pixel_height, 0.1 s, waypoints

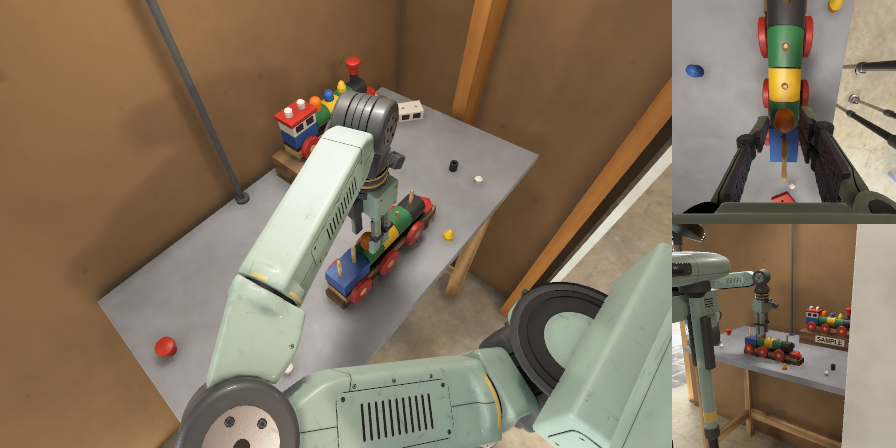R 12 535 368, 0 100 0, 73 0 -68, 39. Base. Camera 667, -7 81 59, 100 9 0

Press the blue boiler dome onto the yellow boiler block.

R365224151500501500507 B500499500
